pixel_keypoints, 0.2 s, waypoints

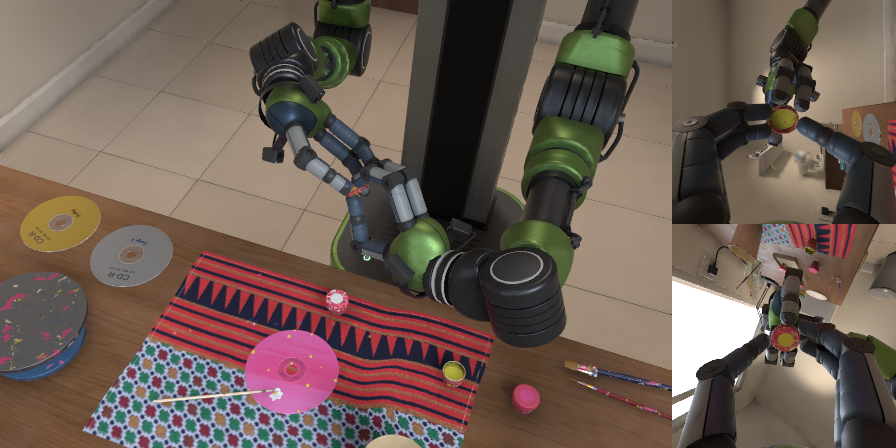R 20 -51 717, 60 74 -30, 60 -16 79, 31, tips 0 -24 146, 12 24 147, -12 25 147. L 23 -47 718, -60 -72 34, -34 62 71, 24, tips 0 21 129, 12 -20 130, -12 -20 130. Camera 702, 1 -68 -73

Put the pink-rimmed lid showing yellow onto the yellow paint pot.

R458329500508436511523431490t500506500i500494500m500495500 L584552500514451493523426507t500496498i500502499m500502499
